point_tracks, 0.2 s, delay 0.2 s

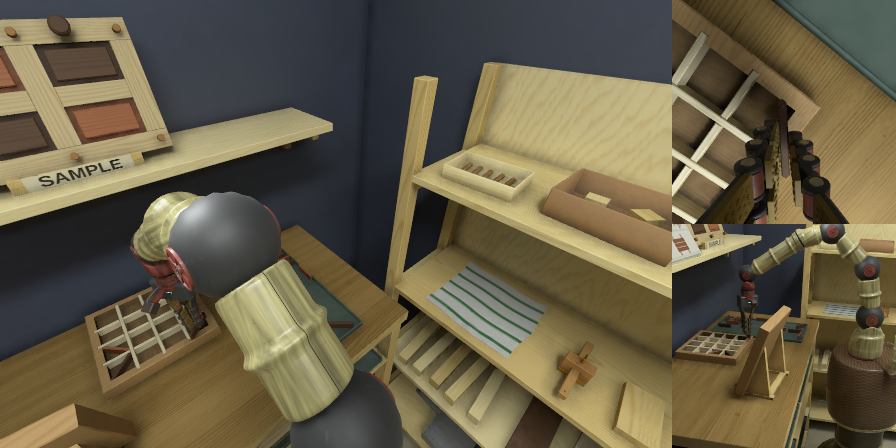R -373 256 814, 2 78 63, 99 9 -14, 7. Base. Camera 771, 0 -81 -59
0: (179.1, 290.8, 0.739)
1: (189.8, 319.0, 0.816)
2: (199.2, 320.4, 0.812)
base: (0.000, 0.000, 0.000)

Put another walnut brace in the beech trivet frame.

0: (133.1, 284.8, 0.755)
1: (148.7, 312.5, 0.833)
2: (155.7, 313.2, 0.831)
